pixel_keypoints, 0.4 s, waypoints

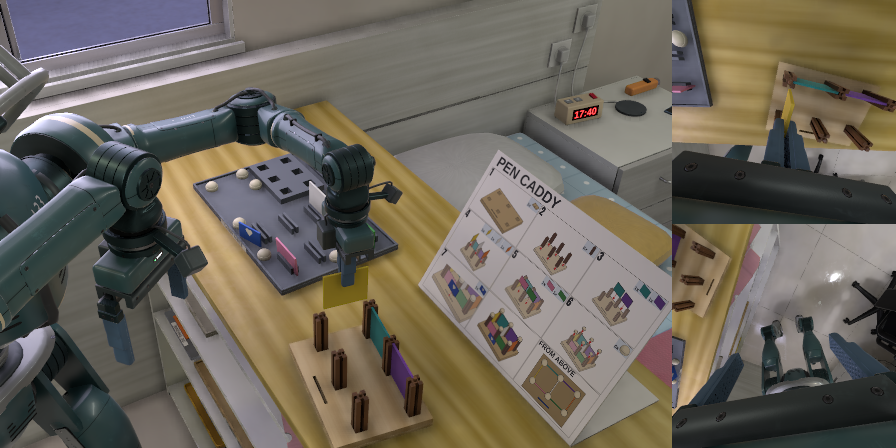R -221 115 919, -1 80 60, -37 56 -74, 110. L 17 85 1236, 0 80 60, 34 57 -75, 3. Base. Camera 980, 1 -80 -60

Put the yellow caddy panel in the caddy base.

R302525500 L511510516512601517508590513 B500500500
